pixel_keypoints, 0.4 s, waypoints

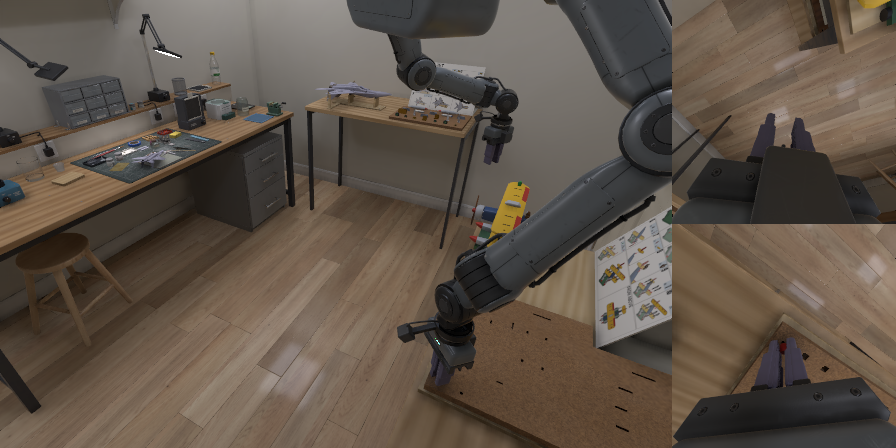R 209 301 755, -2 84 55, -28 -53 80, 10. L 564 -233 1367, -1 84 54, -89 23 -38, 26. Base. Camera 1534, 1 -84 -55

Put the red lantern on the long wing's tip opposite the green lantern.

R630600549623667553615658537 L661355500 B500500500
